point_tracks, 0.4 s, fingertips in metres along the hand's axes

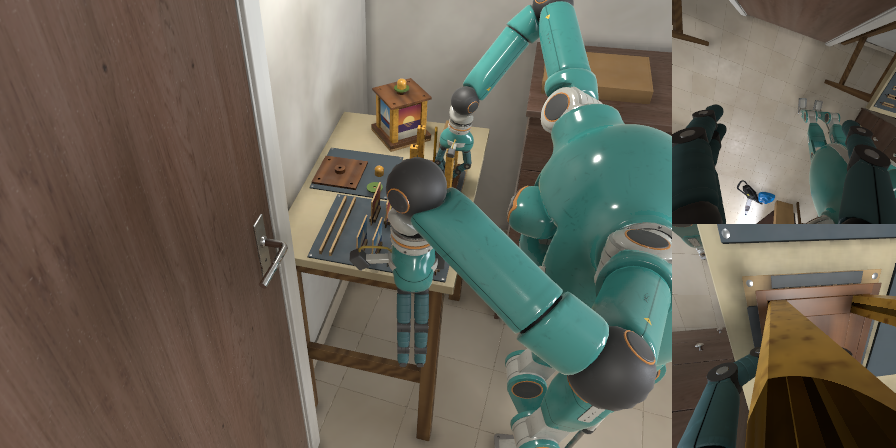R 322 -147 1743, -4 72 69, -95 -24 19, 0, tips 0 -12 145, 12 6 146, -12 6 146. L 108 131 892, 5 74 67, 7 -67 74, 126, tips 0 75 145, 12 -74 147, -12 -74 147. Base. Camera 1111, -5 -75 -66
0: (456.3, 136.2, 1.660)
1: (452.4, 171.7, 1.741)
2: (445.4, 170.1, 1.745)
3 thumb: (0.000, -0.012, 0.145)
4 index: (0.012, 0.006, 0.146)
5 middle: (-0.012, 0.006, 0.146)
10: (412.1, 254.4, 0.812)
11: (408.3, 276.2, 0.946)
12: (410.7, 354.9, 0.838)
13 thumb: (0.000, 0.075, 0.145)
14 index: (0.012, -0.074, 0.147)
15 middle: (-0.012, -0.074, 0.147)
base: (0.000, 0.000, 0.000)

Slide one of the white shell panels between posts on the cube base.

0: (456.4, 136.2, 1.660)
1: (454.1, 172.0, 1.740)
2: (443.8, 169.7, 1.746)
3 thumb: (0.000, -0.017, 0.145)
4 index: (0.012, 0.010, 0.145)
5 middle: (-0.012, 0.010, 0.145)
